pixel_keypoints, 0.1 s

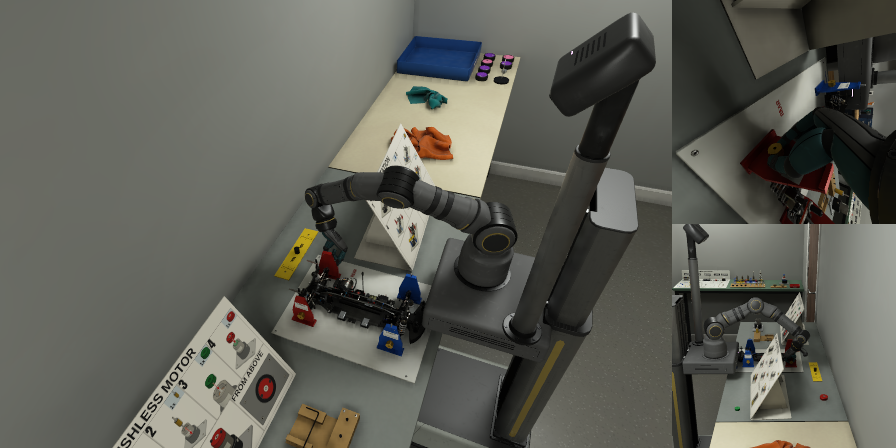R -17 123 1363, -33 88 34, 91 40 -15, 7, tips 13 25 104, 13 52 105, 6 38 52. Base. Camera 1066, -6 -73 -68

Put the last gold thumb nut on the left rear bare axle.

R499503504491557500496559499t501511497i502489497m500500500 B500500500
